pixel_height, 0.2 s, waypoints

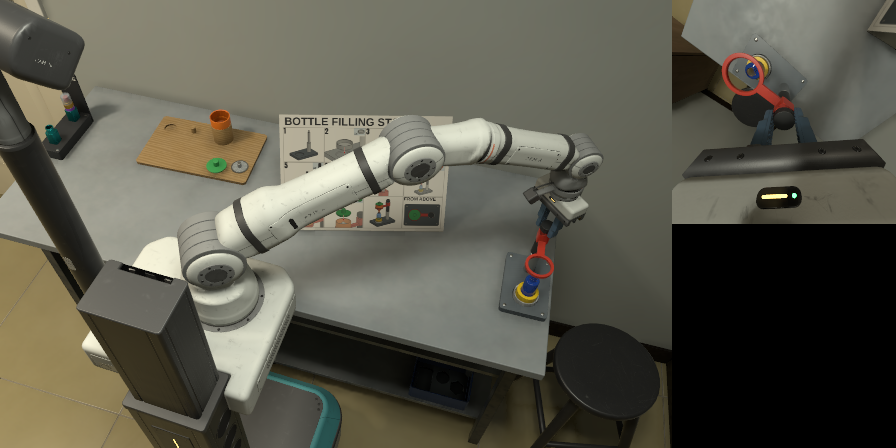R 480 1060 835, 0 100 0, -47 0 88, 28. Base. Camera 1246, 1 78 62, 100 -1 0

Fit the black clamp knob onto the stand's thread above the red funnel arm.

R546226186500500500511 B500500500
